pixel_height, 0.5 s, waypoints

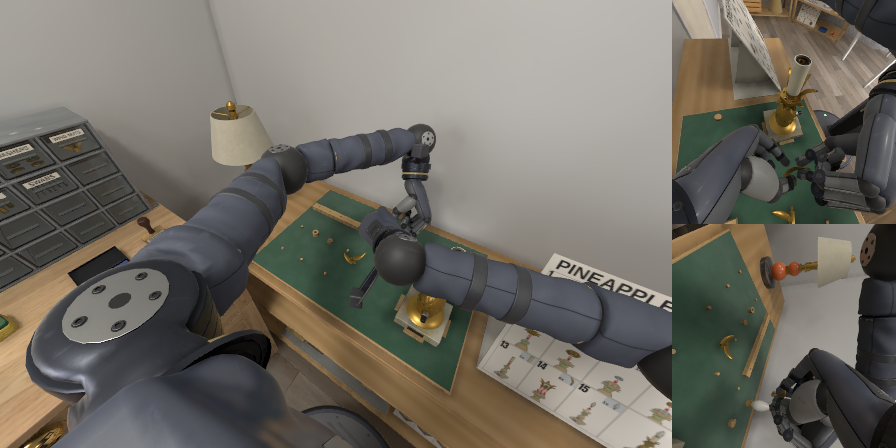R 119 418 369, 52 71 47, -62 -6 78, 0, tips 15 36 124, 16 52 126, 6 44 72, -10 41 64, -21 39 58. L 141 425 386, -62 73 -30, -74 -41 53, 5, tips 15 -32 125, 16 -60 125, 6 -43 72, -10 -40 64, -22 -39 58. Base. Camera 613, 0 71 70, 100 0 0

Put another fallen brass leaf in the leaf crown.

R385237194500500500501t500503499i500498499m500500500r500500500l500500501 L397229196500500500508t500505500i499494500m500500501r500500502l500500501 B500500500
